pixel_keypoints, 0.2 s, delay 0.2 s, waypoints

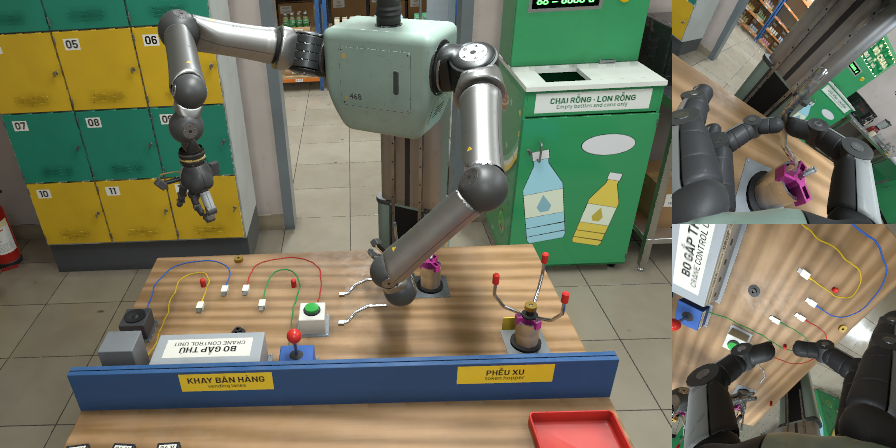R -319 -16 1427, 6 86 51, -57 -39 72, 16, tips 0 -18 129, 23 98 133, 0 16 130, -23 99 132. L 168 49 1571, 8 -45 89, 74 -57 -35, 1, tips 0 11 129, 23 -79 145, 0 -8 131, -23 -79 144. Base. Camera 996, -5 -86 -51

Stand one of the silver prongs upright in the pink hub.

R360422500372492502366486498t500500500i500505496m500500500r500503497 L563564499564525498561529496t500485489i500500500m500523482r500500500
